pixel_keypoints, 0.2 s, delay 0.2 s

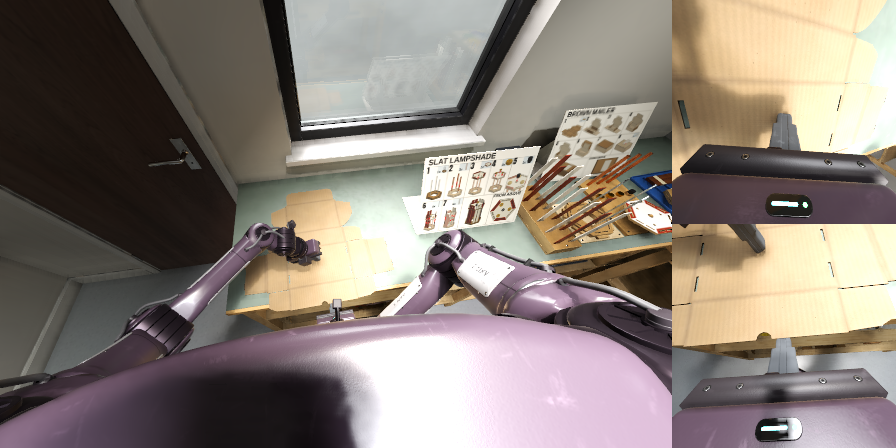R -9 279 753, -11 -13 99, 99 -14 9, 0. L -71 125 830, 39 35 85, 90 -33 -28, 0. Base. Head -8 58. Camera 788, 0 -53 -85

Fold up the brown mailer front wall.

R499636465491607470498605470 L463539503483549501477552504 B500500500
